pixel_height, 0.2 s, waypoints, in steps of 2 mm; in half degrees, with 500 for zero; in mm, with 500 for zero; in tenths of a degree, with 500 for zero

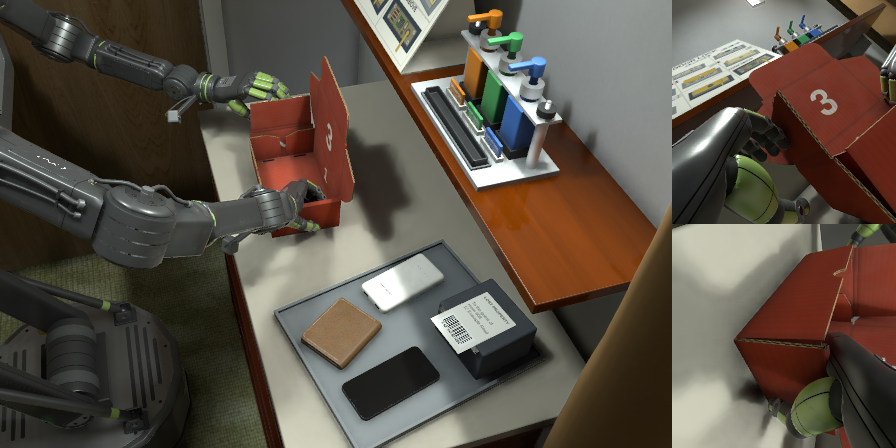R -32 960 918, 61 78 18, -29 1 96, 3, tips 16 37 123, 19 55 125, 4 55 124, -12 55 121, -27 53 109. L -118 879 1148, 81 54 -21, -48 83 27, 56, tips 15 -11 124, 21 -82 125, 4 -82 125, -13 -83 121, -27 -84 109. Base. Camera 1781, 1 72 69, 100 -1 0

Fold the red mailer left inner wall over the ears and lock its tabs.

R312222409500499499497t502530484i501480491m500494497r500498500l500500500 L279120451505518501501t500500500i500500499m500500500l500500500 B500500500
